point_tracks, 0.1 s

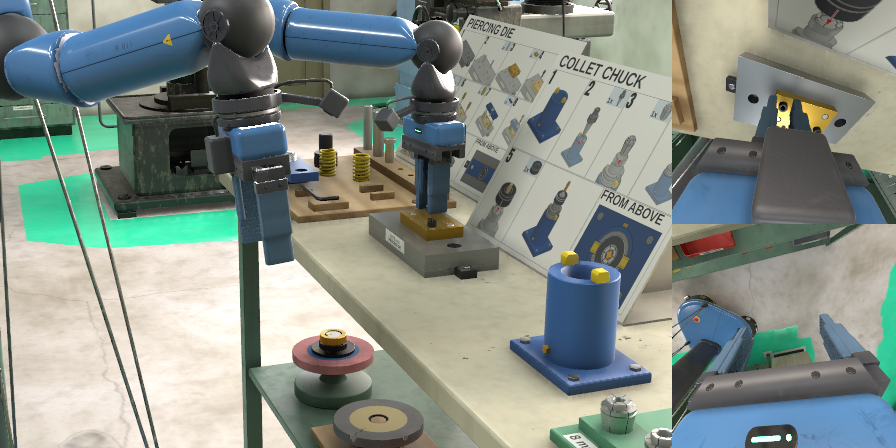R -72 17 1152, 11 97 23, 30 19 -93, 94. L 138 -31 1620, 0 96 29, 45 26 -86, 21. Base. Camera 489, 0 -96 -29
0: (249.4, 124.3, 1.124)
1: (251.9, 228.5, 1.206)
2: (278.9, 251.2, 1.099)
10: (432.7, 119.5, 1.586)
11: (438.0, 204.7, 1.602)
12: (423.2, 197.9, 1.637)
base: (0.000, 0.000, 0.000)

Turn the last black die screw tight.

0: (249.3, 124.5, 1.124)
1: (251.8, 228.7, 1.205)
2: (278.8, 251.4, 1.099)
10: (432.5, 119.4, 1.586)
11: (434.0, 202.8, 1.611)
12: (426.8, 199.5, 1.629)
